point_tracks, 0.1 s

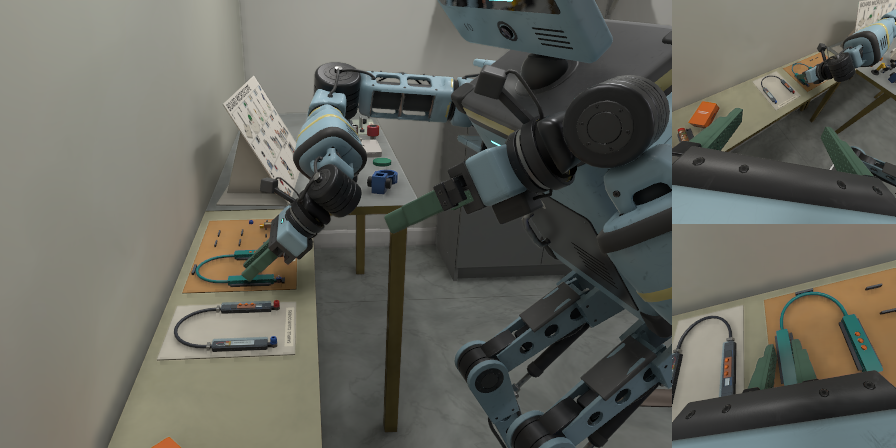R -152 80 991, -72 65 25, -6 -41 91, 23. L 104 -17 612, -64 34 69, 66 -22 72, 110. Base. Camera 504, -1 -91 -41
0: (297.0, 223.9, 0.961)
1: (248.9, 273.6, 0.971)
2: (250.8, 262.0, 1.010)
10: (524.0, 162.8, 0.528)
11: (458.8, 197.1, 0.658)
12: (394.3, 220.3, 0.565)
base: (0.000, 0.000, 0.000)

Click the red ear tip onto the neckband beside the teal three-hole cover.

0: (299.5, 209.8, 0.964)
1: (252.3, 259.7, 0.975)
2: (253.6, 250.0, 1.010)
10: (524.2, 162.7, 0.528)
11: (458.9, 197.0, 0.658)
12: (394.5, 220.2, 0.565)
